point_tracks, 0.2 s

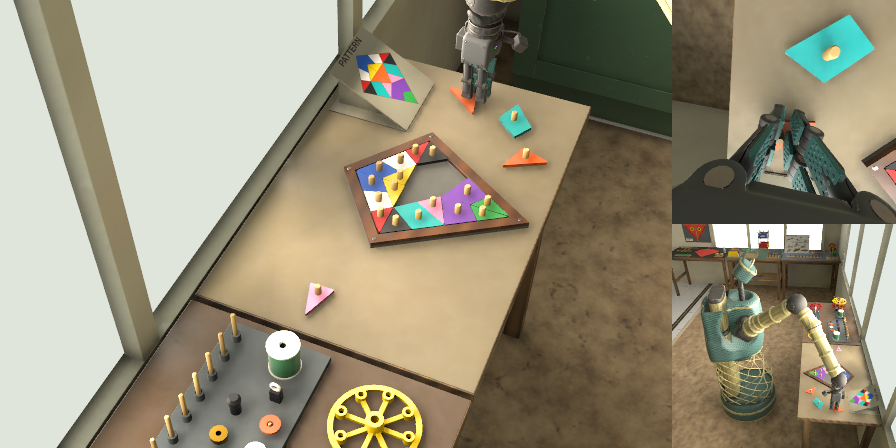R 283 -271 1929, 1 67 74, -49 65 -58, 11. Base. Camera 1281, -2 -67 -74
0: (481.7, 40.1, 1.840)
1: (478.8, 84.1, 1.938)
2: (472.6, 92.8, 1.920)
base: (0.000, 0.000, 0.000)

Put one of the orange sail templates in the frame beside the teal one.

0: (482.4, 37.7, 1.836)
1: (479.1, 82.5, 1.933)
2: (473.7, 90.1, 1.918)
